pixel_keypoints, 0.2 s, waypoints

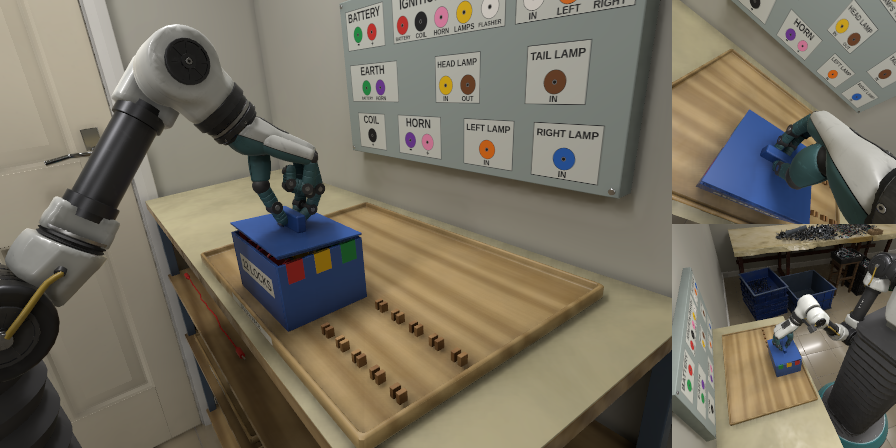R -61 -13 557, 11 93 36, 86 -27 44, 8, tips 15 35 124, 24 57 125, 6 58 125, -10 43 56, -22 42 51. Base. Camera 1163, -11 -93 -35

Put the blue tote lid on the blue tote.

R434354495447491504459484497t504527488i497486494m499488495r500500500l501499501
